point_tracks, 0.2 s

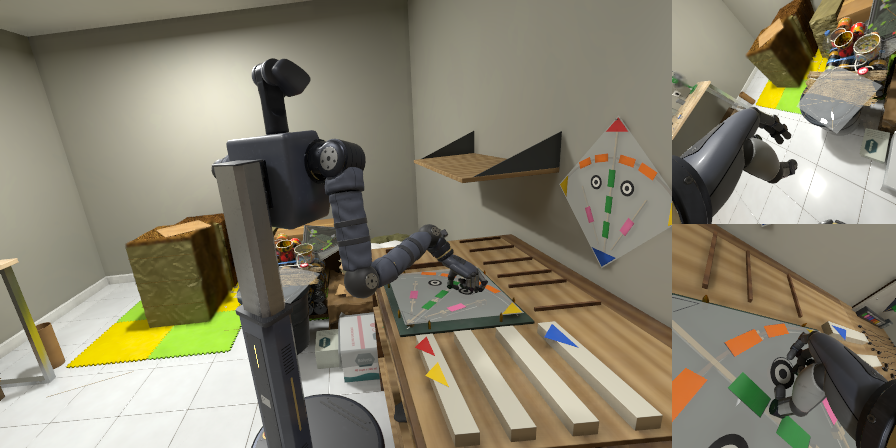R 423 222 1084, 14 96 26, 84 2 -54, 28, tips 16 17 107, 16 77 108, 6 44 74, -10 40 66, -21 39 59. L -242 -61 1657, 11 96 27, 76 9 -65, 33, tips 15 -23 125, 24 -71 126, 6 -71 125, -10 -40 66, -21 -39 59. Base. Camera 1427, -11 -96 -27
0: (464.0, 256.9, 1.054)
1: (457.8, 290.4, 1.097)
2: (473.3, 292.4, 1.071)
3: (0.016, 0.017, 0.107)
4: (0.016, 0.077, 0.108)
5: (0.006, 0.044, 0.074)
6: (-0.010, 0.040, 0.066)
7: (-0.021, 0.039, 0.059)
10: (282.3, 186.8, 1.625)
11: (289.6, 211.1, 1.640)
12: (282.6, 210.3, 1.674)
13: (0.015, -0.023, 0.125)
14: (0.024, -0.071, 0.126)
15: (0.006, -0.071, 0.125)
16: (-0.010, -0.040, 0.066)
17: (-0.021, -0.039, 0.059)
base: (0.000, 0.000, 0.000)

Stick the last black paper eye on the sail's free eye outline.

0: (465.2, 257.4, 1.051)
1: (459.0, 291.0, 1.095)
2: (474.5, 293.0, 1.069)
3: (0.016, 0.018, 0.106)
4: (0.016, 0.076, 0.108)
5: (0.006, 0.044, 0.075)
10: (282.4, 186.8, 1.624)
11: (289.7, 211.1, 1.640)
12: (282.7, 210.3, 1.674)
14: (0.024, -0.070, 0.126)
15: (0.006, -0.070, 0.125)
base: (0.000, 0.000, 0.001)
